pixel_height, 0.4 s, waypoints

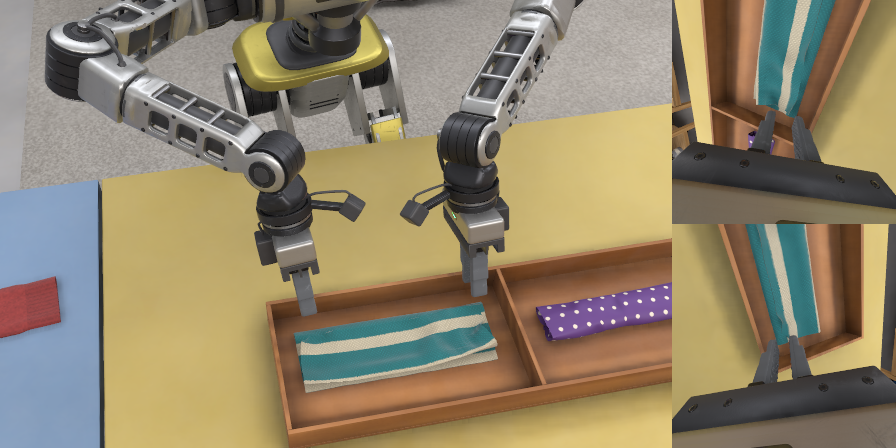R -37 899 636, 17 93 -31, 18 -34 -92, 16. L 190 900 671, 11 94 -33, -18 35 92, 25. Base. Camera 973, 0 76 65, 100 0 0

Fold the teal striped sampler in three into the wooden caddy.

R290239131500500500537 L474217130501500500525
